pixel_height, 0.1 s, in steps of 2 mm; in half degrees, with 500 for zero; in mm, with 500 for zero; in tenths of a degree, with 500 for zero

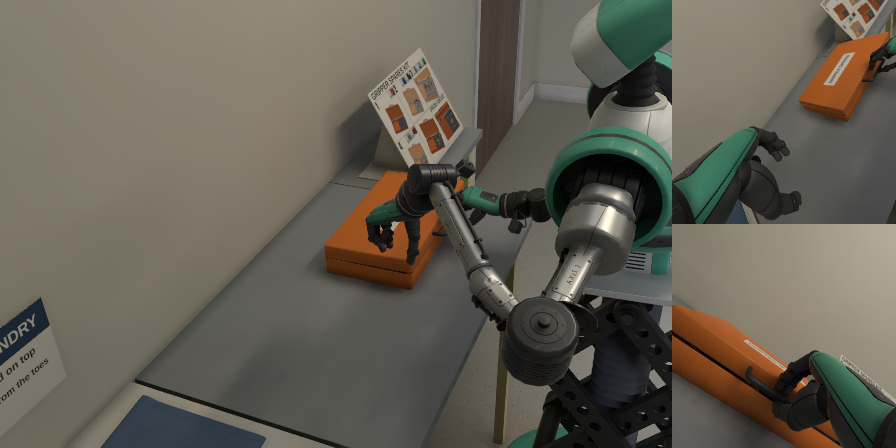R 219 966 1600, -61 74 28, -68 -67 31, 12, tips 15 33 124, 23 60 125, 6 60 126, -10 40 66, -21 39 59. L 66 772 1185, 1 100 0, 63 0 -78, 51, tips 15 -14 124, 24 -80 126, 6 -80 125, -10 -41 66, -22 -39 60. Base. Camera 1838, -3 51 86, 100 6 0

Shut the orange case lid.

R449221435500500500498t500502499m500500499r500500500l500500500 L397250533500500500501t500501500m500500500r500500500l500500500 B500500500
